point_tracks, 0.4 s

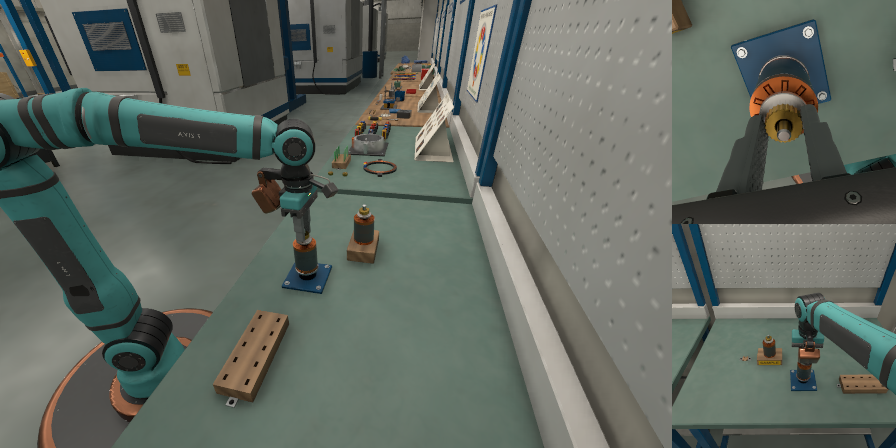R -81 20 749, 3 85 52, -29 51 -81, 28. Camera 555, -3 -85 -52
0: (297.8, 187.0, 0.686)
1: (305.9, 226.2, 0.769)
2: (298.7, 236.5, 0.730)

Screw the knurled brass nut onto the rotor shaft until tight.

0: (297.6, 187.1, 0.686)
1: (309.9, 229.8, 0.754)
2: (294.6, 232.9, 0.744)
